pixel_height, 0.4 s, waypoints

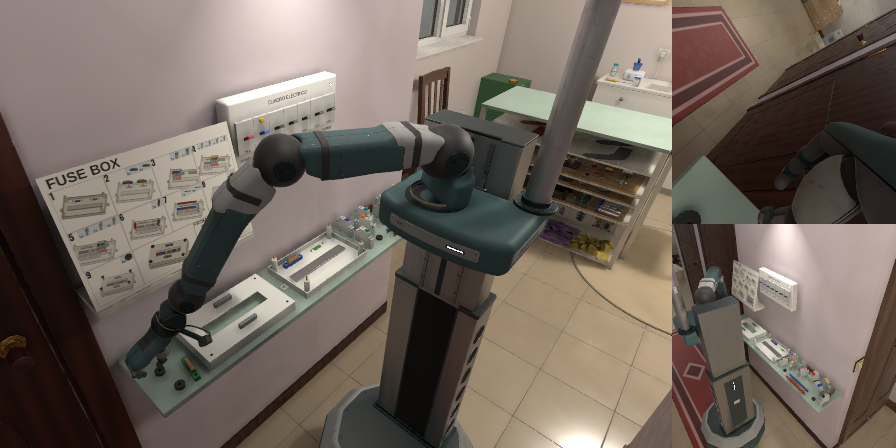R -407 840 634, -17 94 28, -74 6 -66, 12, tips 15 28 124, 16 65 125, 6 44 74. Base. Camera 936, 1 56 83, 100 -3 0

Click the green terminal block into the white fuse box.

R151368096500500500501t500499500i500500500m500500499 B411500499
